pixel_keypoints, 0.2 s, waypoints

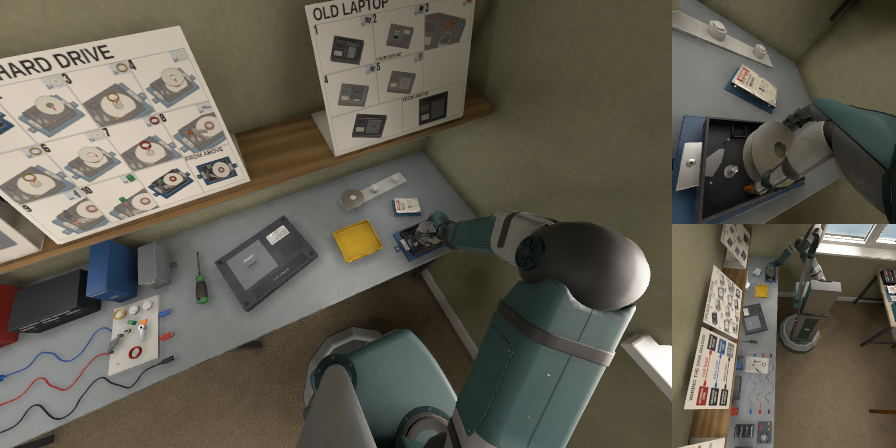R 350 27 835, 2 45 89, 30 -85 42, 91, tips 16 -7 124, 21 99 126, 4 100 125. Base. Head 68 62. Camera 801, 0 -47 -88

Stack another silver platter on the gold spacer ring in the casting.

R605487500590531497594489503t500496499i500504500m500505500 B500500500 E500500
